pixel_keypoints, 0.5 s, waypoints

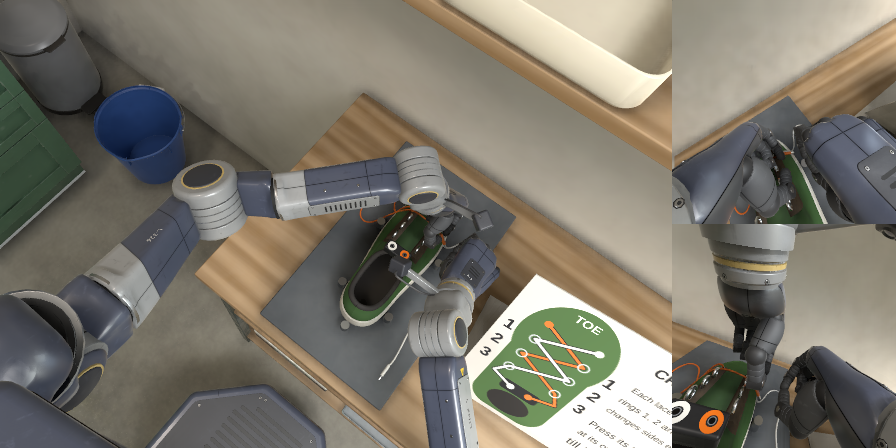R 215 51 965, 0 -7 100, 71 -70 -5, 0, tips 17 38 106, 19 49 107, 7 45 64, -10 42 58, -22 41 52. L 185 27 967, -8 70 71, -65 50 -57, 5, tips 17 -33 106, 18 -61 108, 7 -43 74, -9 -40 66, -21 -39 59. Base. Camera 1011, 6 -37 -93

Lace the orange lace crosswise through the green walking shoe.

R638555508613545507621534507t500498500i499506501m500498506r500498507l501499504 L620443500597524499606510503t500500500i500500500m500500500r500500500l499500499 B500500500
